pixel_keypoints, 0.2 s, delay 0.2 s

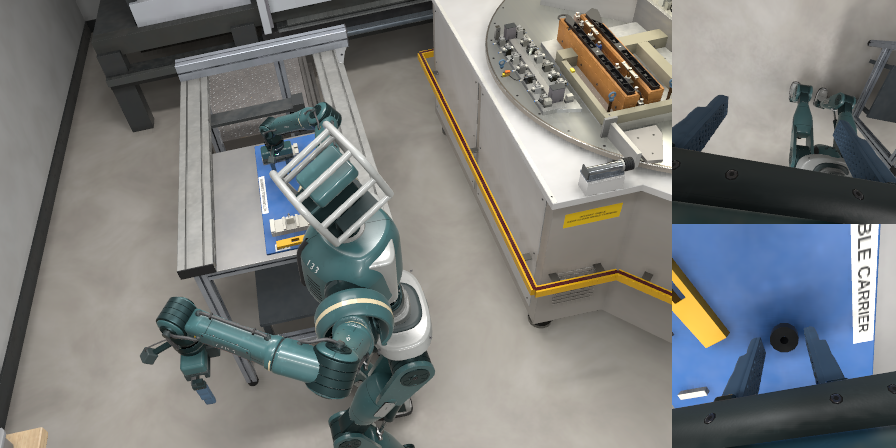R -199 -195 2296, 14 67 73, -98 22 -1, 42. L -264 311 1287, 14 67 73, -14 -72 68, 110. Base. Camera 1560, -14 -67 -73

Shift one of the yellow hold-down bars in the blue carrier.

R437372472452406476437415471 L356675500 B500500500
